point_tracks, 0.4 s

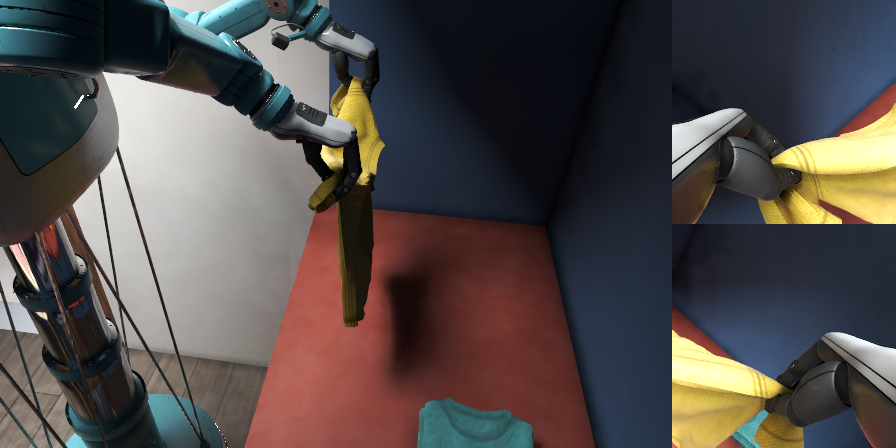R 6 -57 783, 20 78 59, 97 -6 -24, 0, tips 17 39 124, 21 53 126, 3 46 125. L 49 -237 1006, 20 78 59, -97 6 24, 0, tips 19 -44 123, 22 -55 127, 5 -42 123. Base. Camera 886, 1 -78 -63
0: (321.3, 108.2, 0.712)
1: (332.1, 184.3, 0.785)
2: (345.6, 183.2, 0.781)
3: (0.017, 0.039, 0.124)
4: (0.021, 0.053, 0.126)
5: (0.003, 0.046, 0.125)
10: (349.5, 30.7, 0.934)
11: (356.1, 95.5, 1.008)
12: (366.7, 94.2, 1.003)
13: (0.019, -0.044, 0.123)
14: (0.022, -0.055, 0.127)
15: (0.005, -0.042, 0.123)
base: (0.000, 0.000, 0.000)

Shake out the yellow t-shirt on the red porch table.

0: (293.9, 127.8, 0.744)
1: (306.6, 199.2, 0.817)
2: (319.4, 198.2, 0.812)
3: (0.021, 0.077, 0.104)
4: (0.018, 0.024, 0.111)
5: (0.006, 0.035, 0.118)
10: (327.6, 48.3, 0.966)
11: (335.4, 109.9, 1.040)
12: (345.6, 108.7, 1.035)
13: (0.021, -0.077, 0.104)
14: (0.017, -0.022, 0.110)
15: (0.005, -0.036, 0.118)
